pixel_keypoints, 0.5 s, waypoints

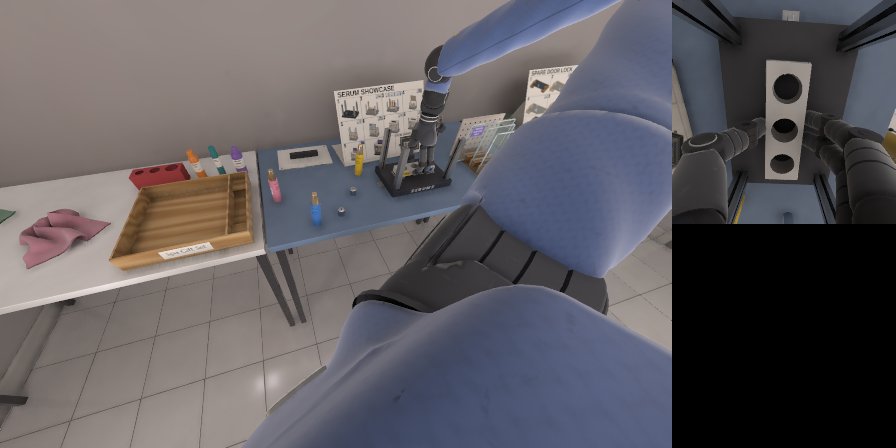R 321 -238 913, 1 67 74, 27 71 -64, 42, tips 0 -32 176, 15 32 178, -15 32 178. Base. Head -47 48. Camera 593, 0 -66 -75

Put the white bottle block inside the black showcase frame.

R584374512573411505579420515t500519494i500484496m500484496 B500501500
